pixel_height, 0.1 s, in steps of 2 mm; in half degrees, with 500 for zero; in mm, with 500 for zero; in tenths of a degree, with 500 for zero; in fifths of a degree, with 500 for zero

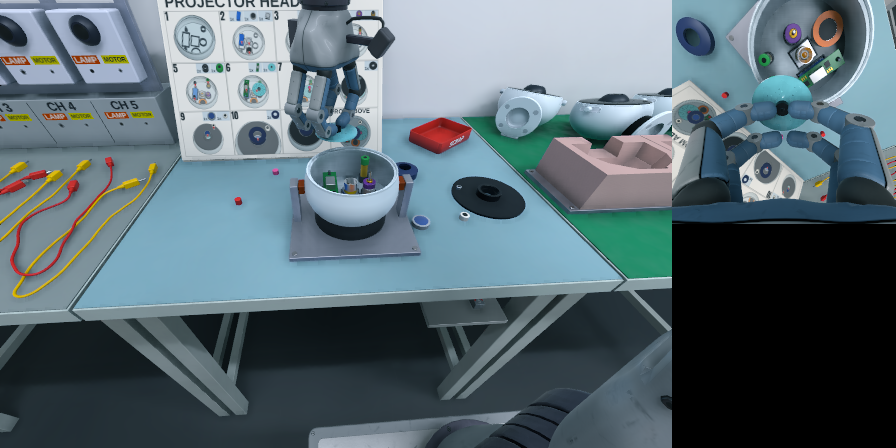R -16 178 405, -2 100 2, -53 0 -85, 11, tips 18 -14 130, 18 12 131, -18 10 130, -18 -10 130. Base. Head -4 43. Camera 1071, 0 68 73, 100 0 0

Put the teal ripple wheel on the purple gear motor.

R341143443499469499496t500501499i500498499m500501500r500500500 B500500500 E499500
